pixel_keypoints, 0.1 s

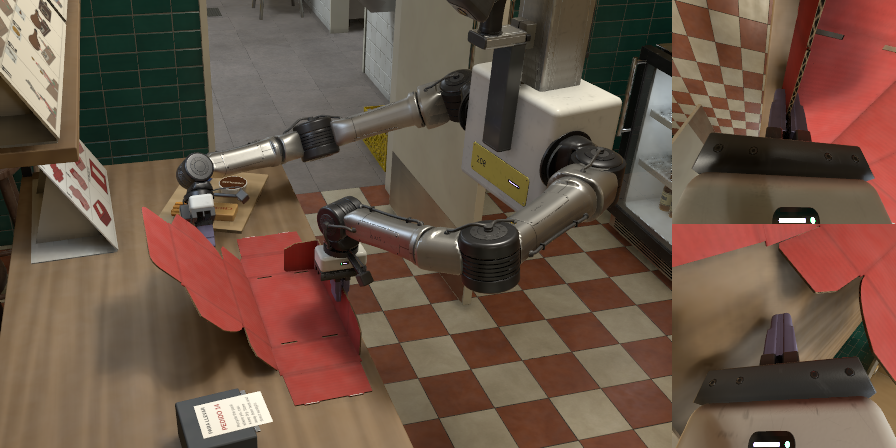R -296 44 1834, 19 96 -21, 22 -25 -94, 0. L 7 138 1645, -3 86 51, -96 12 -26, 3. Base. Camera 1022, 2 -86 -51

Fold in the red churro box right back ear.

R369465488 L504527501499601502507600501 B500500500
